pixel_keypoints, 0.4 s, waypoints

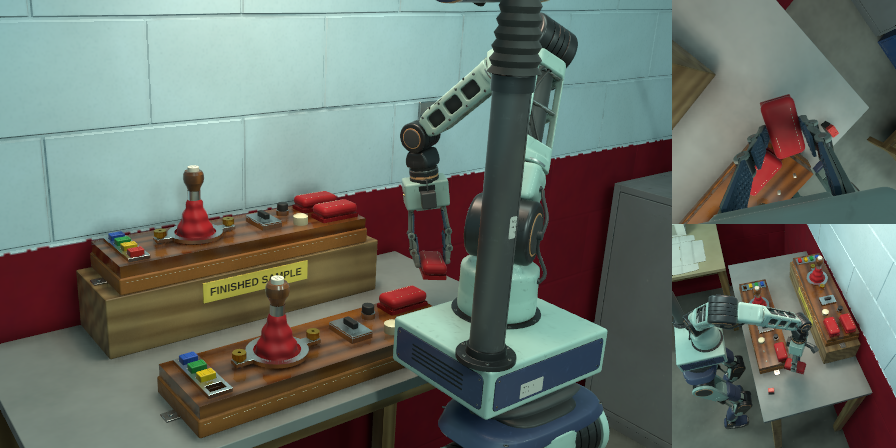R 216 71 1726, 13 94 33, 99 -13 -1, 53. Base. Camera 751, 3 -95 -32

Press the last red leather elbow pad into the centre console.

R587487439577565446603571421 B500500500
